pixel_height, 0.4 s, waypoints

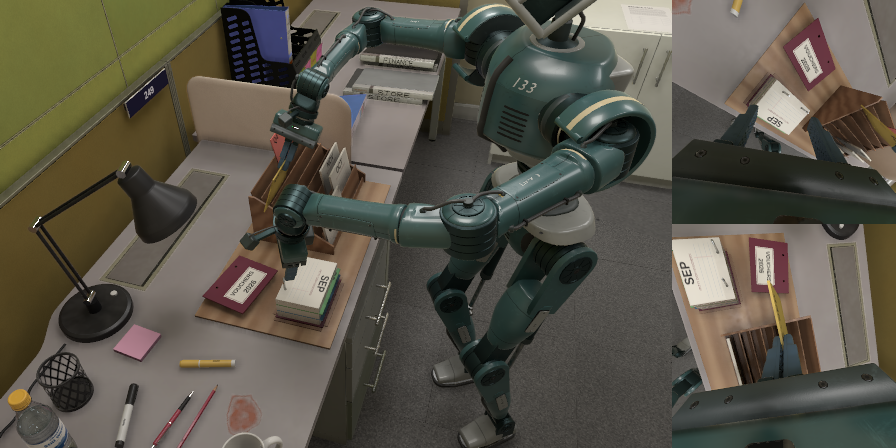R -141 791 1099, -37 90 -22, -91 -31 27, 2. L -118 818 804, -16 94 30, -22 -33 92, 70. Base. Camera 1047, -1 67 74, 100 2 0

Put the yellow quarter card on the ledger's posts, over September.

R302196222514500548498 L285257229 B500500500
